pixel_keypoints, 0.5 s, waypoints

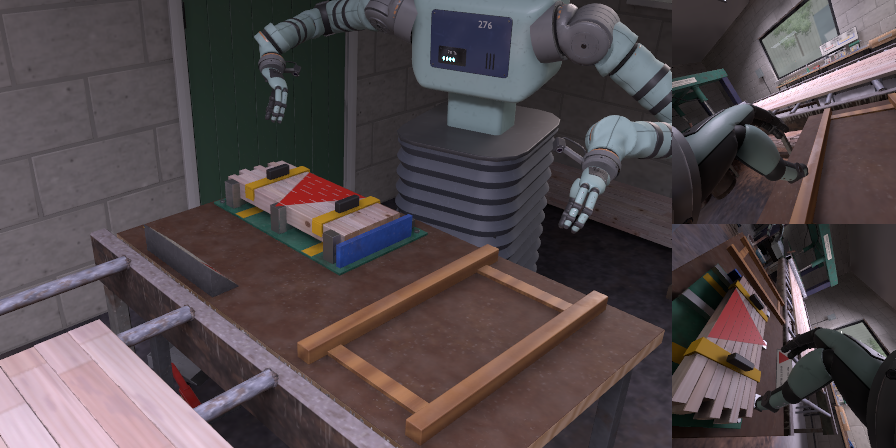R -149 -254 1637, -22 97 14, 35 21 -91, 70, tips 12 -2 105, 18 80 106, 3 80 105. L 396 -2 1183, -46 88 10, 12 -5 99, 51, tips 13 -8 104, 18 -71 105, 4 -71 105. Base. Camera 705, 1 -89 -45

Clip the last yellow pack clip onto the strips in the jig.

done
